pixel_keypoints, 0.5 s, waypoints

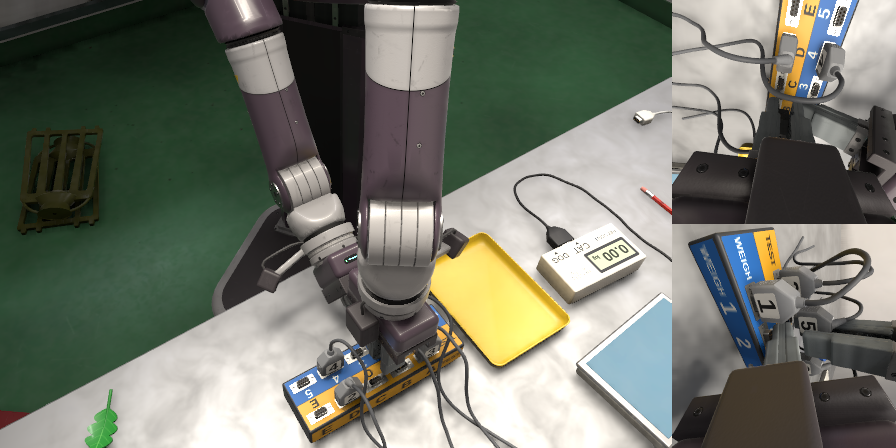R 54 147 709, 45 89 -12, 23 -25 -94, 0. L 58 148 671, 2 65 76, -51 -65 57, 14. Camera 1486, -1 -64 -76

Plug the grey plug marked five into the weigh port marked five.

R500544491541677495546676495 L560609492546686487557706499
